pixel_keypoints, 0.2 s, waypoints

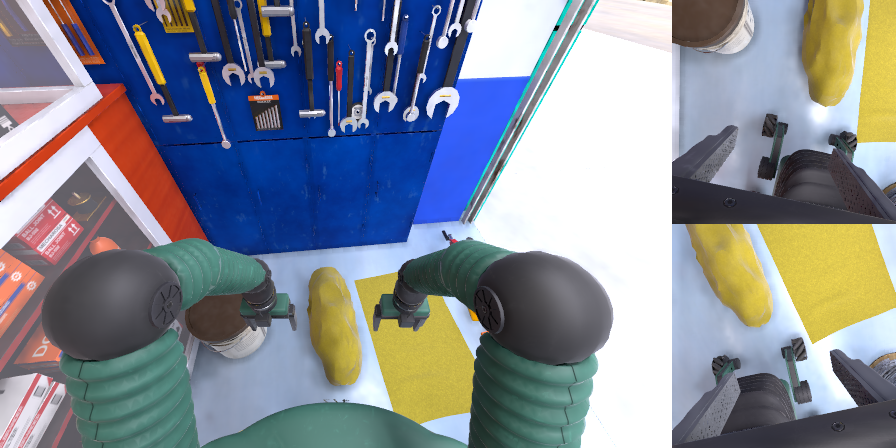R 167 284 732, 0 68 74, 100 0 0, 100. L -173 283 734, 0 68 73, 100 0 0, 100. Base. Head 0 47. Camera 1478, 0 -68 -73

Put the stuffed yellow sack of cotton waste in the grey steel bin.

R565623509 L431622509 B500500500
